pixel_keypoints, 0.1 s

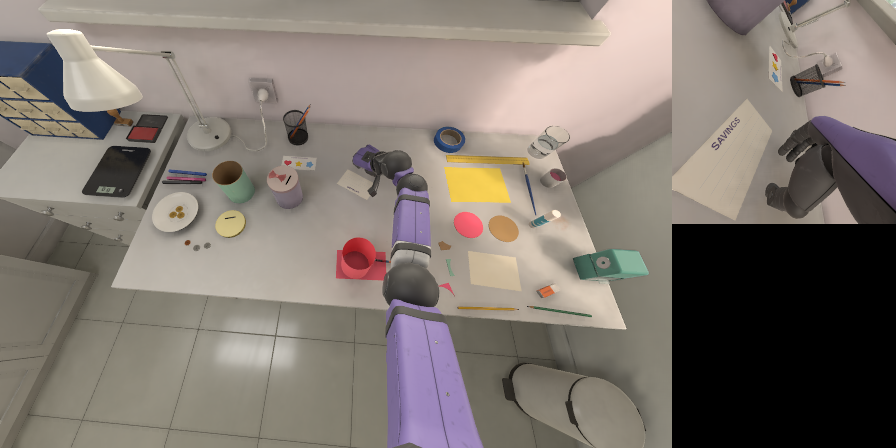R 107 -198 808, 23 5 97, -77 -60 22, 41, tips 15 19 122, 21 75 123, 4 75 123, -13 75 120, -28 77 107. Base. Camera 694, 0 -40 -92

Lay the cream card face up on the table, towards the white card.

R524402509533425509522413506t500500500m500500500l500500500 B500500500
